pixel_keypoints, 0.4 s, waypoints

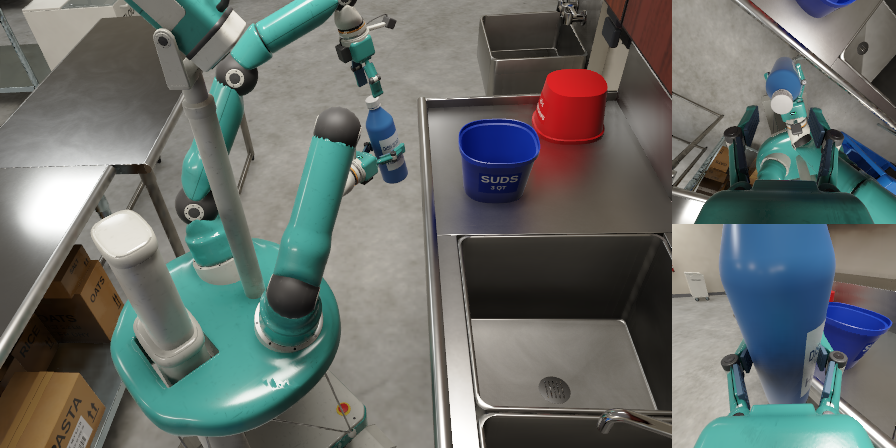R 142 -208 1454, 70 -55 46, 69 33 -65, 68. L 80 -330 1323, 29 68 67, 44 52 -73, 64. Camera 1902, -10 -73 -68

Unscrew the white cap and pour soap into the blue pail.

R522415500541375498564386502 L521243518542317519527301514
